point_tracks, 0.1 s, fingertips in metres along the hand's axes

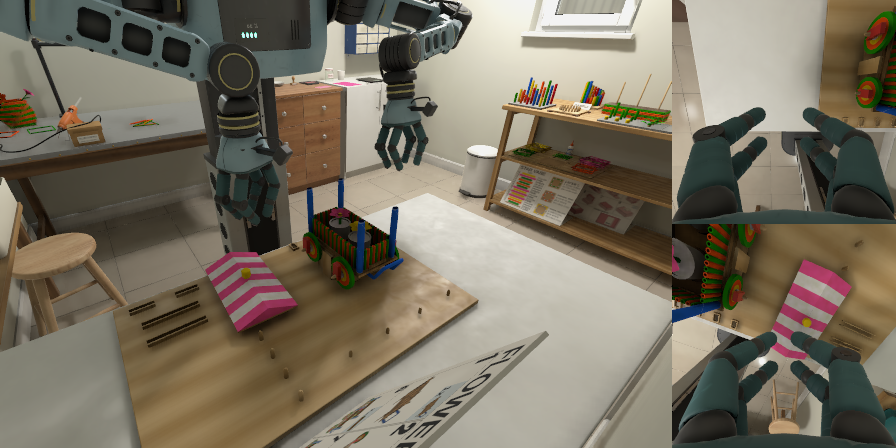R -142 -22 578, 1 86 51, -51 44 -74, 13, tips 19 -15 131, 19 15 131, -19 15 131, -19 -15 131. L 151 -144 772, 10 92 38, -81 29 -51, 38, tips 19 27 131, 19 -27 131, -19 -27 131, -19 27 131. Base. Camera 429, 0 -86 -51
0: (241.1, 140.5, 0.517)
1: (258.2, 205.9, 0.590)
2: (244.6, 214.0, 0.566)
3 thumb: (0.019, -0.015, 0.131)
4 index: (0.019, 0.015, 0.131)
5 middle: (-0.019, 0.015, 0.131)
6 ring: (-0.019, -0.015, 0.131)
10: (400.0, 104.3, 0.726)
11: (392.0, 162.4, 0.757)
12: (410.1, 157.3, 0.786)
13 thumb: (0.019, 0.027, 0.131)
14 index: (0.019, -0.027, 0.131)
15 middle: (-0.019, -0.027, 0.131)
16 ring: (-0.019, 0.027, 0.131)
base: (0.000, 0.000, 0.000)

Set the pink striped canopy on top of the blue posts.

0: (225.6, 173.9, 0.521)
1: (246.6, 236.2, 0.590)
2: (228.1, 242.7, 0.573)
10: (400.0, 104.3, 0.726)
11: (392.0, 162.4, 0.757)
12: (410.2, 157.3, 0.786)
13 thumb: (0.019, 0.026, 0.131)
15 middle: (-0.019, -0.026, 0.131)
